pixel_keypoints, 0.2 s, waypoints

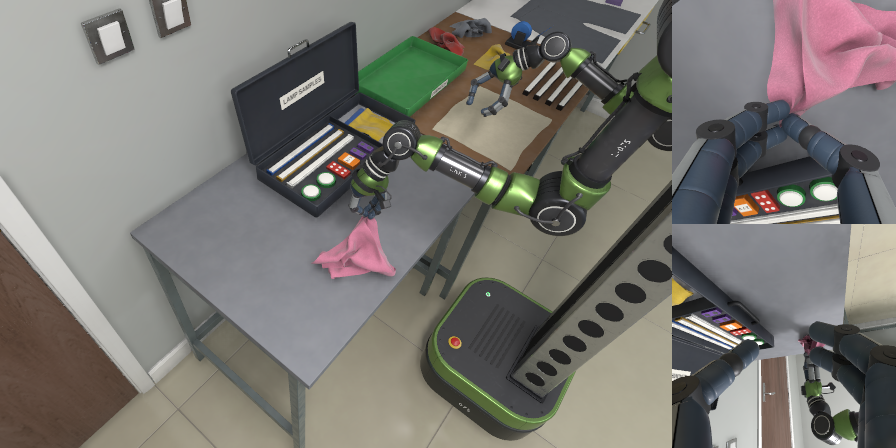R 410 -340 1265, -57 76 29, 60 64 -48, 41, tips 0 -29 146, 12 28 146, -12 28 147. L 80 -32 1121, 2 57 82, -93 31 -19, 0, tips 0 7 145, 12 -4 147, -12 -4 147. Base. Camera 1761, 5 -63 -77

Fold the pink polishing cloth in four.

R669267499633313500649329500t500500500i500500500m500500500 L545397454539447461546444459t500488494i500510495m500510495 B500500500
